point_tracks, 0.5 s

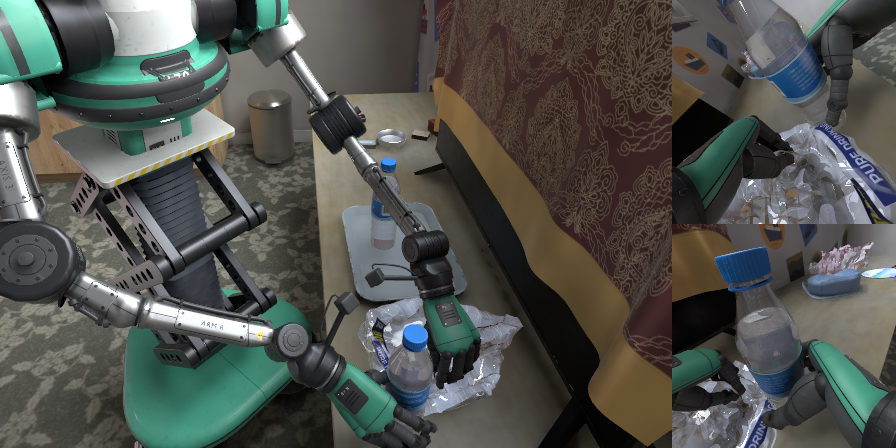R 112 280 689, 63 35 69, 48 52 -71, 82, tips 15 -2 124, 21 95 126, 4 96 125, -12 95 121, -28 97 106. L 180 259 760, 6 88 48, -29 -44 85, 0, tips 19 -46 124, 22 -58 128, 5 -49 126, -12 -47 122, -28 -49 109. Camera 695, 0 -80 -60
0: (361.1, 396.9, 0.607)
1: (388.3, 377.8, 0.726)
2: (427.7, 431.0, 0.653)
3: (0.015, -0.002, 0.124)
4: (0.021, 0.095, 0.126)
5: (0.004, 0.096, 0.125)
6: (-0.012, 0.095, 0.121)
7: (-0.028, 0.097, 0.106)
10: (444.5, 319.6, 0.702)
11: (437.3, 369.6, 0.768)
12: (443.1, 378.1, 0.751)
13: (0.019, -0.046, 0.124)
14: (0.022, -0.058, 0.128)
15: (0.005, -0.049, 0.126)
16: (-0.012, -0.047, 0.122)
17: (-0.028, -0.049, 0.109)

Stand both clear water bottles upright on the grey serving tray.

0: (360.5, 397.5, 0.607)
1: (389.8, 380.4, 0.722)
2: (425.2, 428.3, 0.657)
3: (0.015, 0.003, 0.124)
4: (0.021, 0.090, 0.126)
5: (0.004, 0.089, 0.125)
6: (-0.012, 0.089, 0.121)
7: (-0.027, 0.089, 0.109)
10: (444.6, 319.5, 0.703)
11: (437.3, 369.5, 0.768)
12: (443.1, 378.0, 0.751)
13: (0.021, -0.082, 0.101)
14: (0.018, -0.025, 0.112)
15: (0.005, -0.037, 0.118)
